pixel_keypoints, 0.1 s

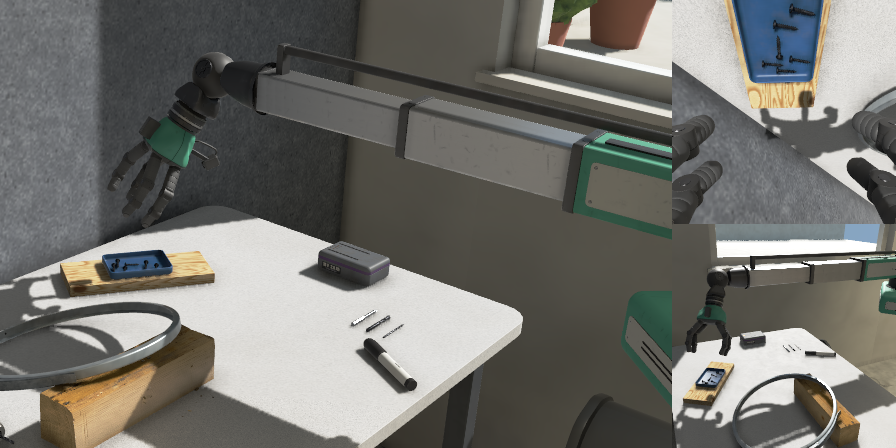R -333 -37 1819, -57 82 11, 38 38 -84, 93, tips 18 -54 146, 18 54 147, -18 54 147, -18 -54 147. Camera 1571, 8 -92 -38

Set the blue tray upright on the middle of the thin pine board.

R336371499288443501304482498t500500500i500500500m500500500r500500500
